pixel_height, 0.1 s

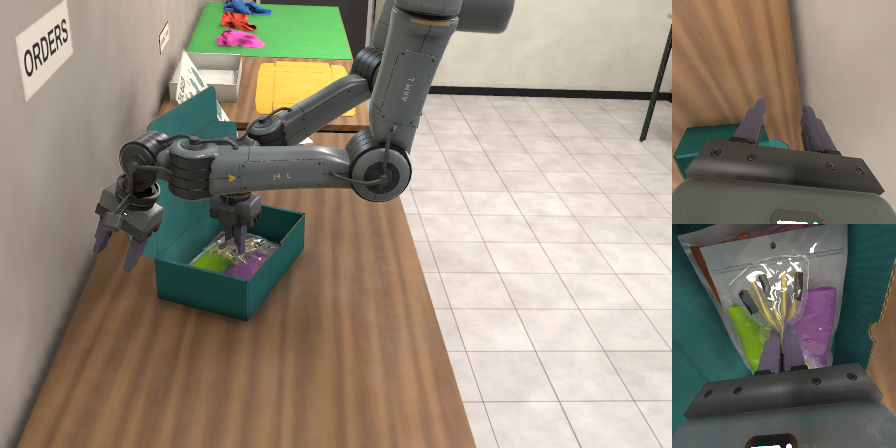R -171 793 1290, 0 100 0, 94 0 -34, 8. L -344 663 1042, -36 93 10, -87 -37 32, 50. Base. Camera 863, 2 49 87, 100 -5 0

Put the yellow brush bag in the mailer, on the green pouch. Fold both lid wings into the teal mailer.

R236248064500500500540 L115253200 B500500500
